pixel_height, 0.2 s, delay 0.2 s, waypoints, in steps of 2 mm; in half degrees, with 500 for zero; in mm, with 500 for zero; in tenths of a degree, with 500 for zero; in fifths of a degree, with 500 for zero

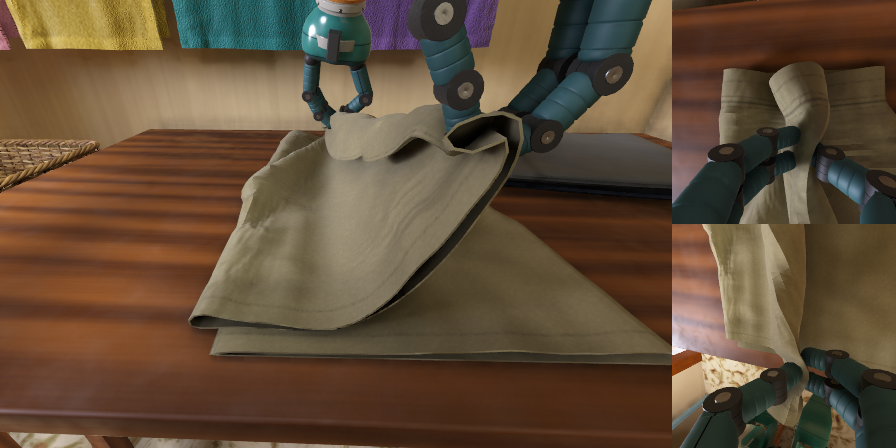R 62 34 168, -32 95 -2, 94 32 7, 0, tips 0 6 141, 12 22 146, -12 22 146. L -11 98 509, -11 93 36, 98 15 -9, 0, tips 0 22 143, 12 5 144, -12 4 143. Base. Head 8 30. Camera 946, 0 50 87, 100 0 0

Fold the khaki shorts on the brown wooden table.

R511176441500502512500t500515489i500484495m500484495 L335122419506493507499t500481492i500513492m500511493 B500500500 E499500
